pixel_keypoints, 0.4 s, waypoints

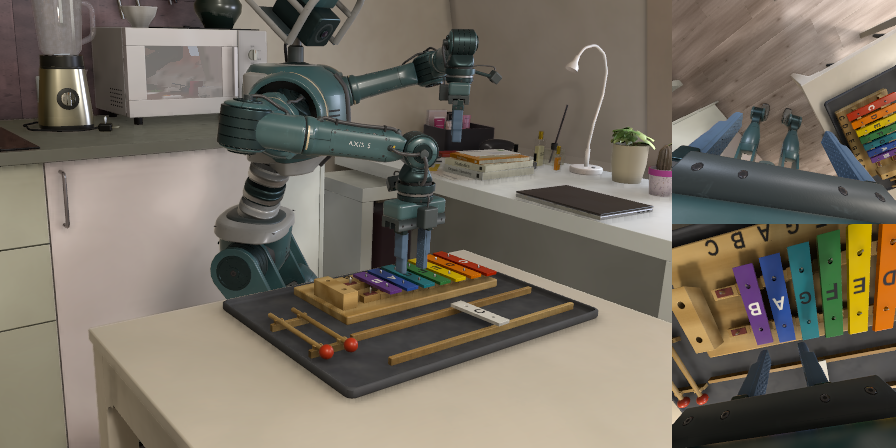R 137 72 1287, -2 96 26, 81 -14 57, 39. L 284 -214 1677, -2 97 26, -14 25 -96, 110. Base. Camera 1334, 2 -97 -26

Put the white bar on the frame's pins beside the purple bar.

R647492457631596456653587458 L621287500 B500500500
